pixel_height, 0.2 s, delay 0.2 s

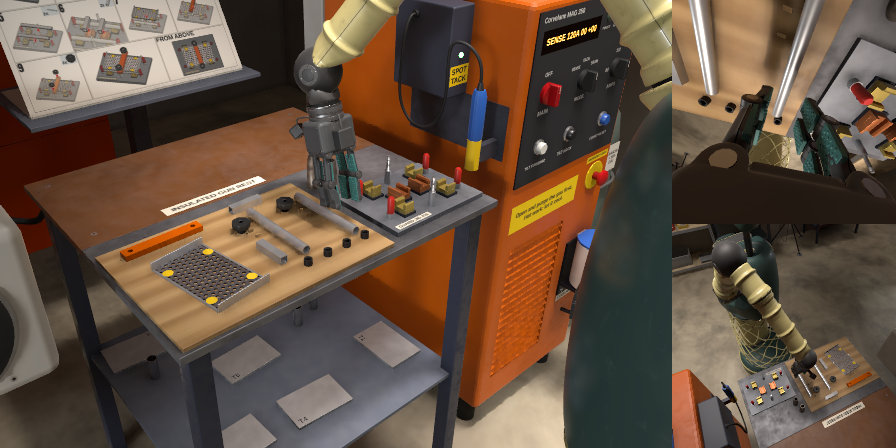R 4 571 1059, 16 97 -19, 76 0 65, 40. Camera 646, 0 52 86, 100 1 0

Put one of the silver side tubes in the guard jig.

R337199064499500500500
